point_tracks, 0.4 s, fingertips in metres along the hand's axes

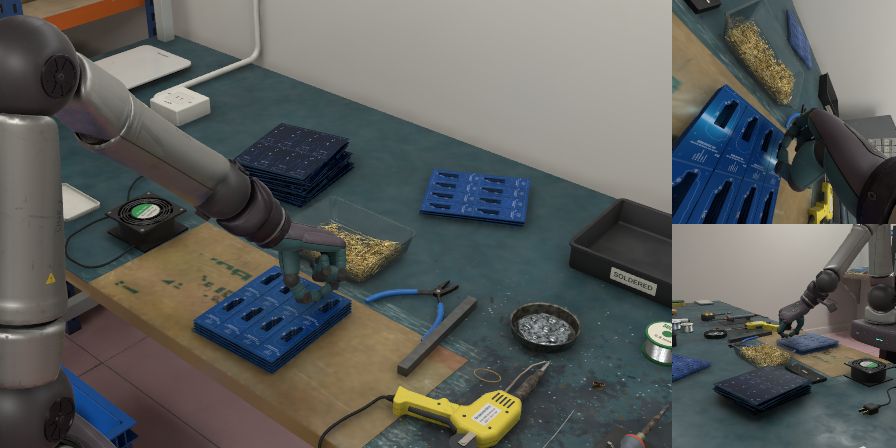R -17 107 1325, 26 93 24, 74 -36 57, 0, tips 18 37 107, 19 54 108, 7 45 63, -10 43 56, -22 42 51. Base. Camera 821, -1 -85 -53
0: (299.6, 219.3, 1.296)
1: (317.7, 302.8, 1.319)
2: (328.5, 297.0, 1.331)
3 thumb: (0.018, 0.037, 0.107)
4 index: (0.019, 0.054, 0.108)
5 middle: (0.007, 0.045, 0.063)
6 ring: (-0.010, 0.043, 0.056)
7 little: (-0.022, 0.042, 0.051)
base: (0.000, 0.000, 0.000)

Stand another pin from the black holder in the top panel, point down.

0: (299.6, 219.4, 1.296)
1: (316.6, 303.5, 1.318)
2: (329.7, 296.5, 1.332)
3 thumb: (0.018, 0.033, 0.107)
4 index: (0.018, 0.061, 0.108)
5 middle: (0.007, 0.043, 0.073)
6 ring: (-0.010, 0.041, 0.063)
7 little: (-0.021, 0.040, 0.057)
